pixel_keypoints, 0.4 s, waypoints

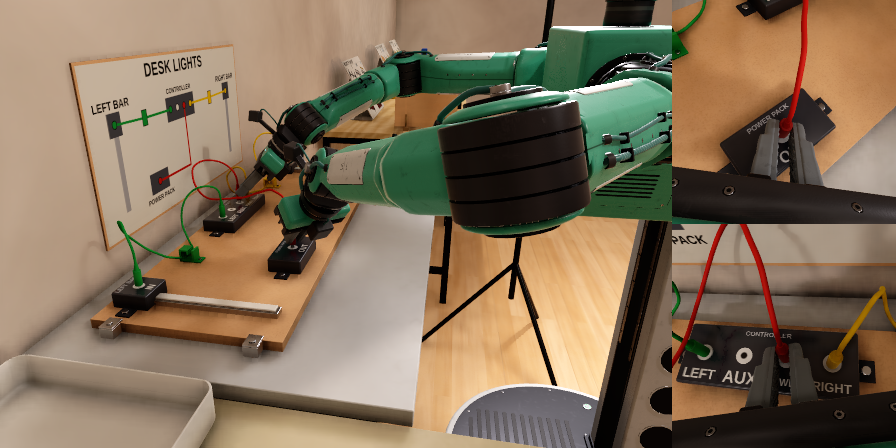R -211 -76 1144, -70 67 25, -3 -37 93, 11. L -74 20 906, -37 44 82, 85 -20 49, 11. Base. Camera 425, -1 -93 -37

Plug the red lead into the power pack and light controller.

R442399503406457508407453499 L481478506463522502453526508 B500500500
